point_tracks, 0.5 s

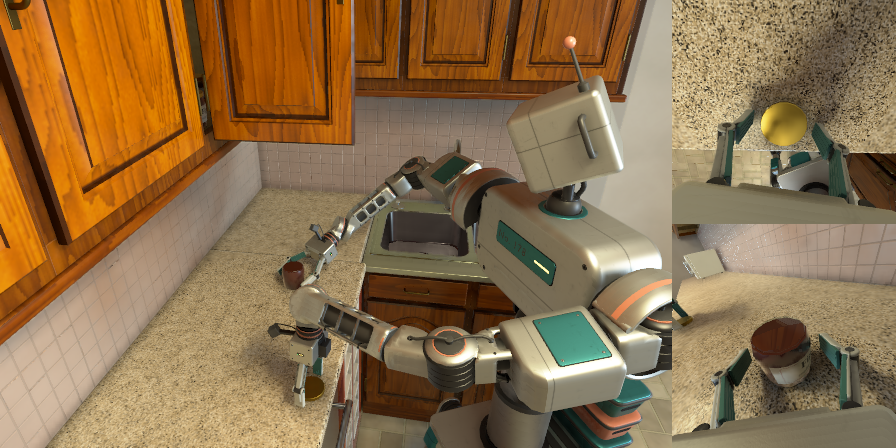R -149 183 1576, -65 63 -42, -71 -32 63, 113. L -68 409 1179, -3 87 49, 37 -44 82, 99. Camera 932, -2 -88 -47
0: (314.8, 253.7, 1.627)
1: (304.3, 284.7, 1.535)
2: (278.7, 269.5, 1.618)
10: (308.3, 348.8, 1.121)
11: (317.4, 367.5, 1.228)
12: (298.1, 401.5, 1.131)

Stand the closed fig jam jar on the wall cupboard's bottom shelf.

0: (314.9, 253.9, 1.627)
1: (297.2, 280.7, 1.557)
2: (285.3, 273.6, 1.596)
10: (308.3, 348.7, 1.121)
11: (314.8, 372.1, 1.214)
12: (301.1, 396.2, 1.145)
